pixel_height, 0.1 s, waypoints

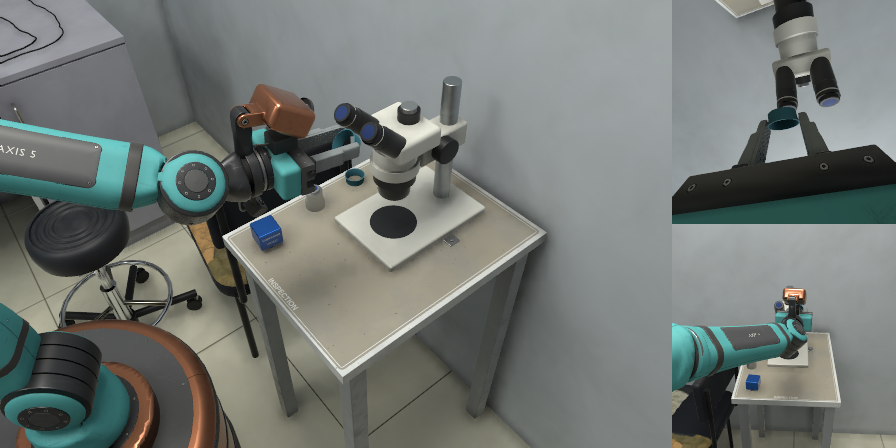R -18 488 649, 86 9 50, -50 1 86, 41. Camera 777, -4 71 70, 100 5 0

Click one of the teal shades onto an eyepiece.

R350125310502490497488
